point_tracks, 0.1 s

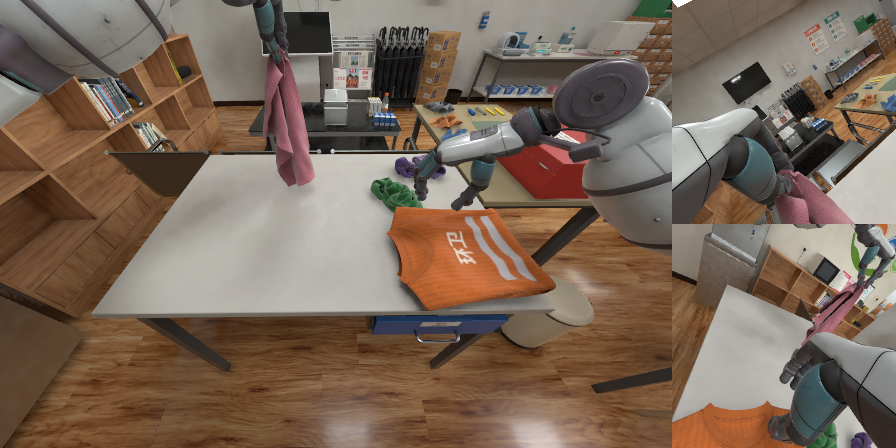R 229 -59 490, -6 67 74, -90 -36 25, 52, tips 21 22 153, 29 94 154, 6 95 155. L -141 -431 557, 9 36 93, -22 92 -34, 1, tips 18 -45 154, 29 -66 156, 6 -67 154. Base. Head 0 46. Camera 1356, 0 -70 -72
0: (467.0, 145.4, 0.401)
1: (456.6, 201.7, 0.481)
2: (423.1, 190.7, 0.499)
3: (0.021, 0.022, 0.153)
4: (0.029, 0.094, 0.154)
5: (0.006, 0.095, 0.155)
10: (258.5, -15.4, 0.446)
11: (277.0, 52.5, 0.554)
12: (279.6, 46.9, 0.561)
13: (0.018, -0.045, 0.154)
14: (0.029, -0.066, 0.156)
15: (0.006, -0.067, 0.154)
base: (0.000, 0.000, 0.000)
head: (-0.001, 0.800)

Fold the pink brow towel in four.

0: (459.3, 142.0, 0.408)
1: (450.3, 197.9, 0.488)
2: (417.4, 187.5, 0.506)
3: (0.021, 0.021, 0.153)
5: (0.006, 0.095, 0.154)
10: (260.1, 0.0, 0.467)
11: (277.4, 63.2, 0.573)
12: (280.0, 58.2, 0.581)
13: (0.024, -0.075, 0.141)
14: (0.029, -0.042, 0.146)
15: (0.007, -0.060, 0.150)
